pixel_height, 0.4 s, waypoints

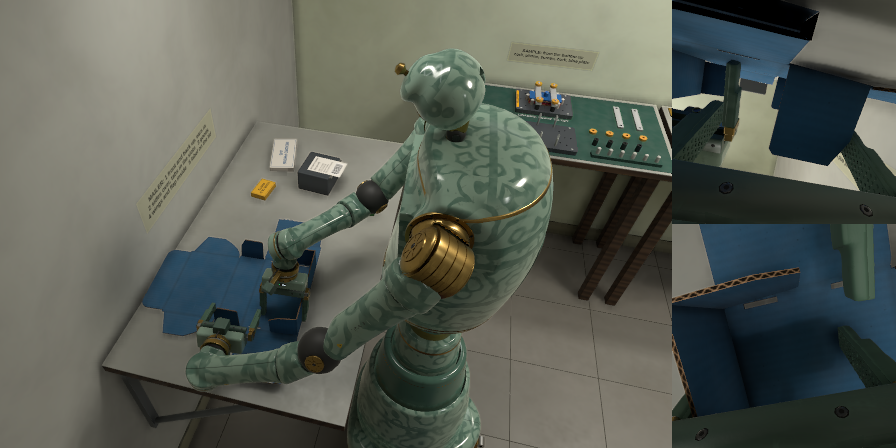R -132 1129 783, -6 95 -30, -99 -1 17, 99. L -253 1089 758, 15 26 95, -99 -1 16, 110. Base. Camera 1145, 0 71 70, 100 -1 0

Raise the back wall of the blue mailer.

R283313010500500498498 L245307080500500499500
